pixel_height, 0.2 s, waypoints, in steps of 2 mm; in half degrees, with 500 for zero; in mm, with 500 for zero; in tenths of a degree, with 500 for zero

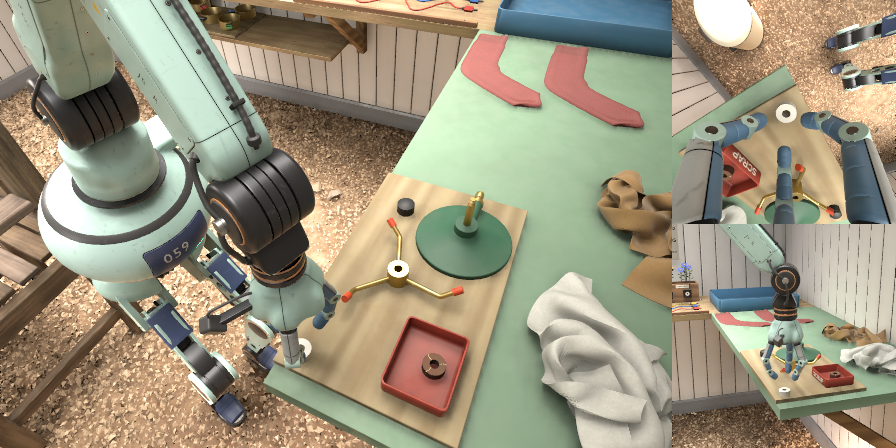R -82 523 278, 1 100 0, -5 0 100, 45, tips 0 -30 146, 26 15 146, -26 16 146. Base. Camera 1417, -5 74 67, 100 6 0

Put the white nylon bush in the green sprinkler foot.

R295331447500500501499t500501500i500500500m501500500 B500500500
